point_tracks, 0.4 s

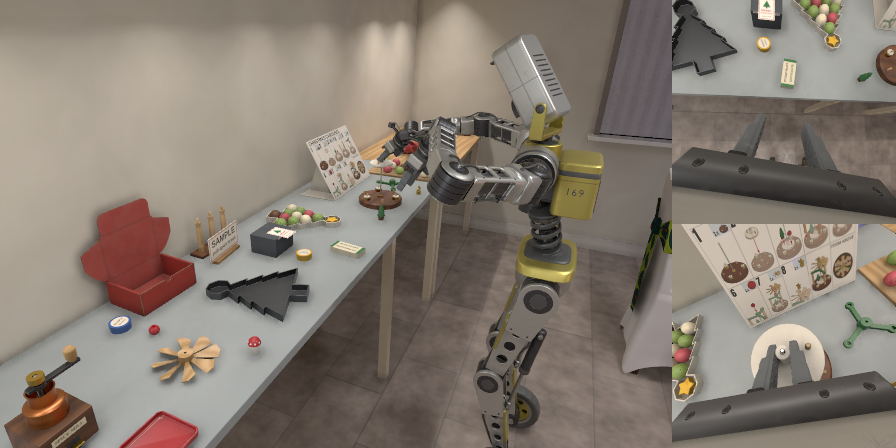R 204 -293 2030, -52 46 72, 65 -32 69, 17. L 215 -123 1400, -40 67 63, 60 -33 73, 50. Base. Camera 774, -1 -91 -41
0: (397.2, 141.7, 1.944)
1: (378.2, 158.4, 2.018)
2: (382.9, 156.6, 2.043)
10: (424.9, 153.3, 1.324)
11: (410.2, 180.1, 1.425)
12: (399.0, 186.1, 1.374)
base: (0.000, 0.000, 0.000)

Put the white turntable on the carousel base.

0: (396.5, 157.2, 1.971)
1: (378.4, 172.9, 2.048)
2: (381.8, 171.4, 2.066)
10: (425.1, 153.2, 1.324)
11: (410.3, 180.1, 1.425)
12: (399.1, 186.0, 1.374)
